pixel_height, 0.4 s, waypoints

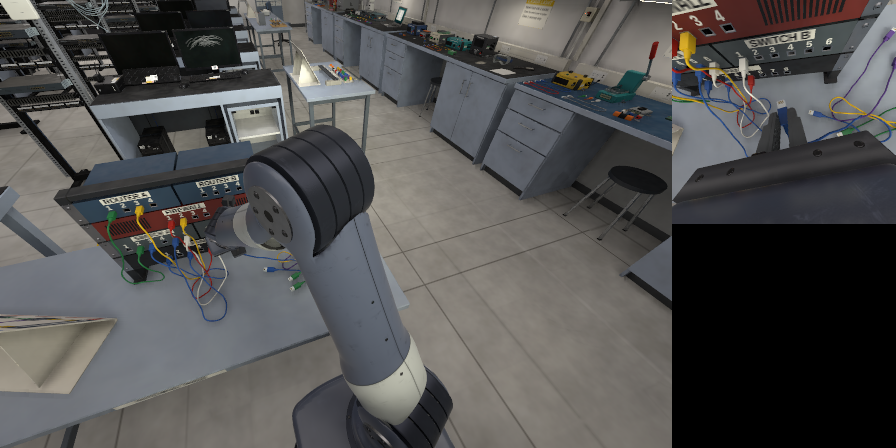R -280 554 473, -29 81 50, 86 -1 52, 13. Base. Head -20 45. Camera 753, 0 71 71, 100 0 0

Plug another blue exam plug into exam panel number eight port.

R238251135512517507487 B500500500
